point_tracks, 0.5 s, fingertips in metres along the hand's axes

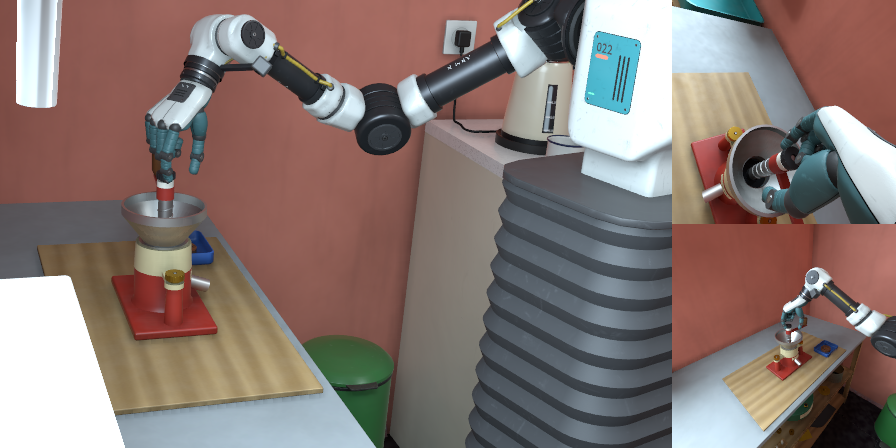R -244 -84 1600, -8 94 33, -51 25 -82, 31, tips 15 14 124, 16 77 125, 6 44 74, -10 40 66, -22 39 60. Base. Camera 714, 8 -94 -33
0: (181.7, 94.6, 1.561)
1: (189.9, 166.4, 1.621)
2: (169.1, 173.0, 1.579)
3 thumb: (0.015, 0.014, 0.124)
4 index: (0.016, 0.077, 0.125)
5 middle: (0.006, 0.044, 0.074)
6 ring: (-0.010, 0.040, 0.066)
7 little: (-0.022, 0.039, 0.060)
base: (0.000, 0.000, 0.000)

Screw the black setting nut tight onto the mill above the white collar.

0: (166.7, 94.7, 1.551)
1: (175.1, 166.8, 1.612)
2: (154.5, 173.7, 1.569)
3 thumb: (0.015, 0.017, 0.124)
4 index: (0.015, 0.077, 0.126)
7 little: (-0.021, 0.039, 0.059)
base: (0.000, 0.000, -0.001)
